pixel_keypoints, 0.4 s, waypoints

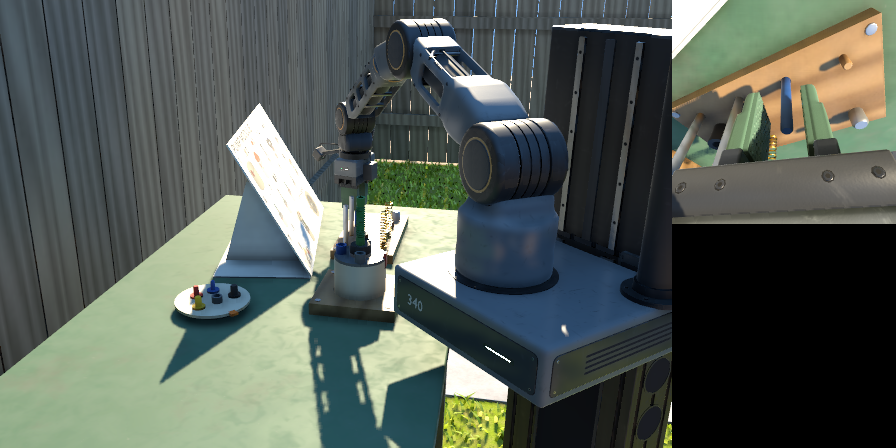R 41 -51 1565, 0 94 34, 46 -31 83, 30. Base. Camera 561, 0 -94 -34

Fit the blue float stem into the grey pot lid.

R518386500515466508519463492 B500500500
